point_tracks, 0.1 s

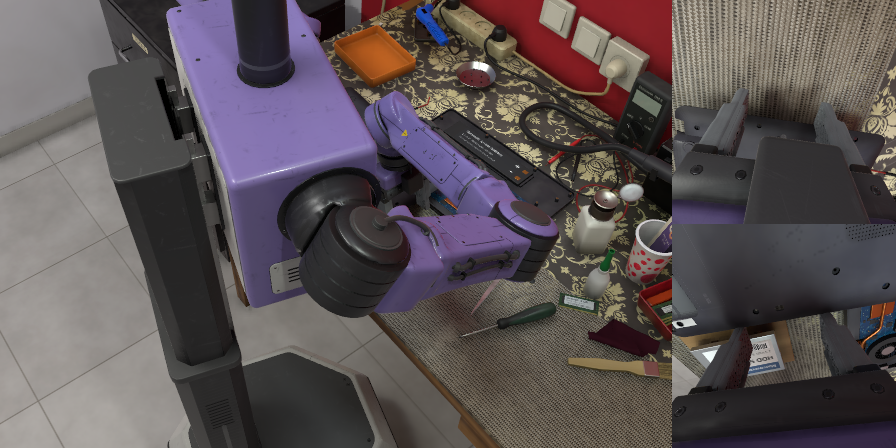R 128 -22 1363, 17 72 68, 82 -49 31, 70. L -78 -250 1547, -4 46 88, 81 -50 30, 70. Base. Camera 1096, -1 -63 -78
0: (397.3, 160.4, 1.282)
1: (385.3, 222.7, 1.349)
2: (423.8, 199.2, 1.377)
10: (297.4, 65.9, 1.441)
11: (315.2, 93.8, 1.561)
12: (279.4, 113.1, 1.534)
base: (0.000, 0.000, 0.000)

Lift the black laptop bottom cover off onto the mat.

0: (367.8, 163.7, 1.295)
1: (357.0, 224.0, 1.365)
2: (395.8, 200.7, 1.391)
10: (278.2, 71.0, 1.453)
11: (298.0, 98.8, 1.572)
12: (261.9, 117.7, 1.546)
